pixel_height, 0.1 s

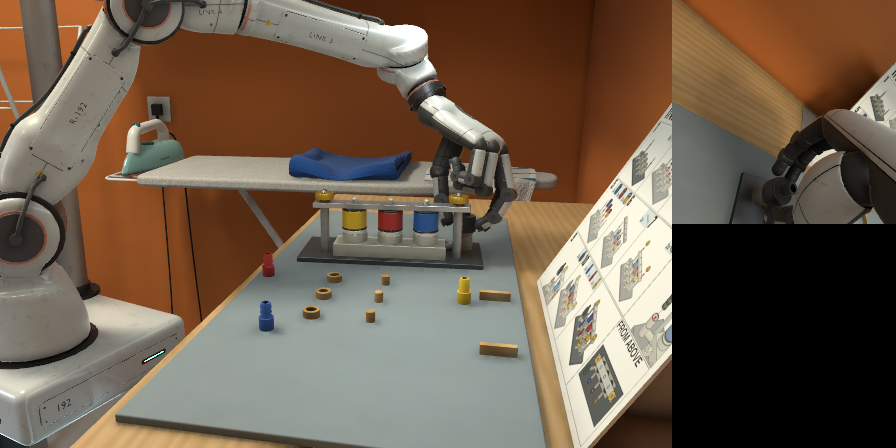R 209 250 971, -11 98 -18, 88 1 -47, 38, tips 20 37 176, 33 96 178, 9 96 178, -14 57 94, -30 55 84. Base. Camera 320, 0 26 97, 100 1 0

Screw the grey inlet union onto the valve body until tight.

R464215071500467499499t500500500i500500500m500500500r500500500l500500500 B500500500
